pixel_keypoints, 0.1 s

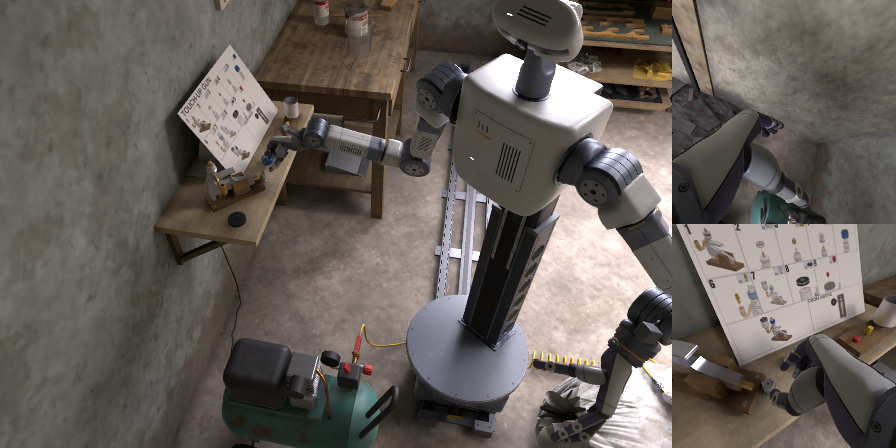R -225 -200 1758, -51 77 38, -50 -63 59, 18, tips 15 23 124, 16 69 125, 6 43 74, -10 40 66, -21 39 59. L 357 294 882, -86 26 43, -16 -95 25, 96, tips 15 12 123, 21 -106 124, 4 -106 125, -13 -107 122, -28 -104 102. Base. Camera 1215, -3 -67 -74

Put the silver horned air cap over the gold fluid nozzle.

R450366503437416501430403504t499498500i499503500m500500501r500500501l500500501 L789748500 B500500500
